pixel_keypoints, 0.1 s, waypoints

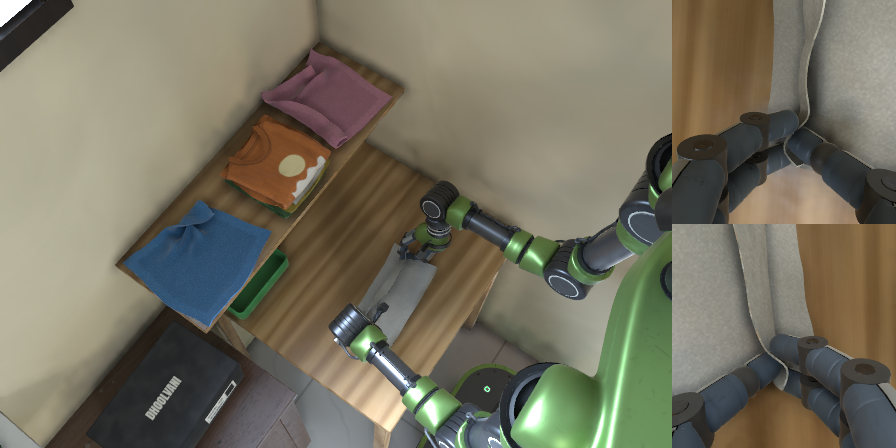R 183 76 1813, -52 38 77, -74 -65 -17, 0, tips 0 -10 145, 12 0 146, -12 0 146. L 52 246 1736, -14 -10 98, 74 65 17, 0, tips 0 11 145, 12 0 146, -12 0 146. Base. Camera 2493, -4 -44 -90

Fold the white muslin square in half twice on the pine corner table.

R595514500570545500563535499t500493499i500513499m500513499 L527659500522647500515637499t500506499i500487500m500486500 B501500500
